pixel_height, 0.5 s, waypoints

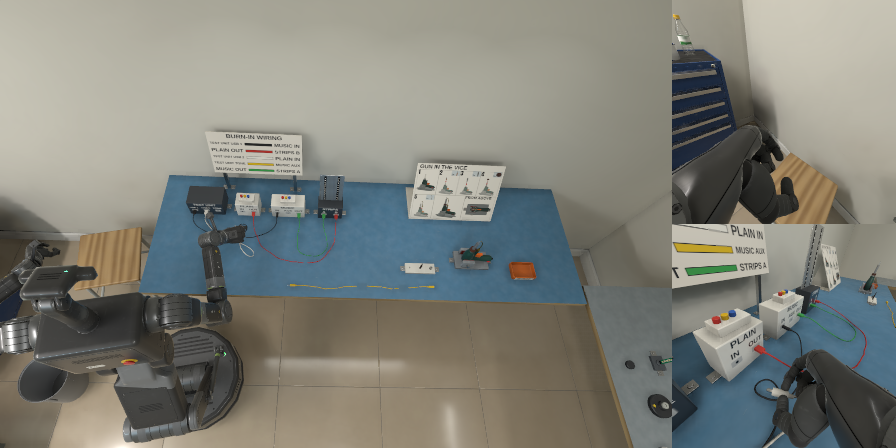R -378 1654 878, -13 87 48, 97 0 26, 0, tips 18 35 106, 20 55 108, 7 45 63, -10 43 56, -22 42 51. L -1098 1539 716, 26 77 59, 92 0 -40, 14, tips 17 -27 106, 17 -67 108, 7 -44 74, -10 -41 66, -21 -39 59. Base. Camera 1710, 5 87 49, 100 -5 0

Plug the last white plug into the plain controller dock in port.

R240220033500535500500t501508496i501492496m500500499r500500500l501499500 L052246171500500500501t500501501i500500500m500500500r500500500l500500500 B500500500
